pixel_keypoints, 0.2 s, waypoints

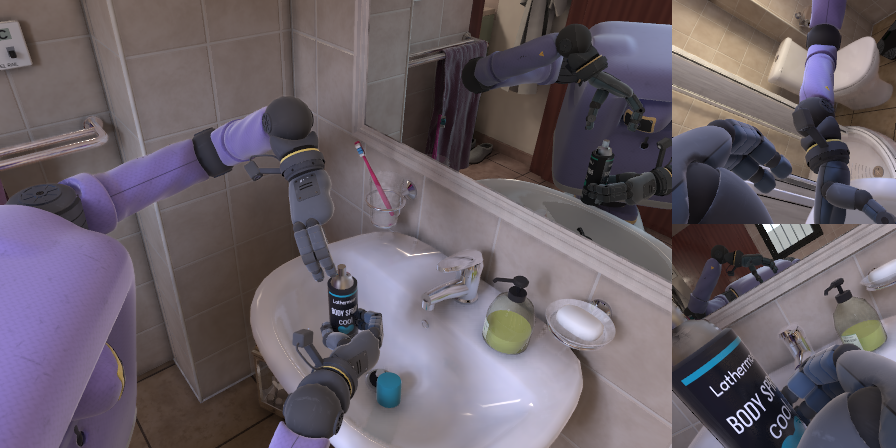R 16 160 817, -27 -25 93, 96 -17 24, 39, tips 16 11 105, 26 66 107, 7 66 107. L -20 44 743, 34 82 45, -6 -46 88, 68, tips 17 2 106, 26 -82 107, 7 -82 107. Camera 1531, 1 -82 -57

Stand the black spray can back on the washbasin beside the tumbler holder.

R534702500495651502522642498t501527493i500481494m500489497 L454438500484520502487570497t500500500i500500500m500500500
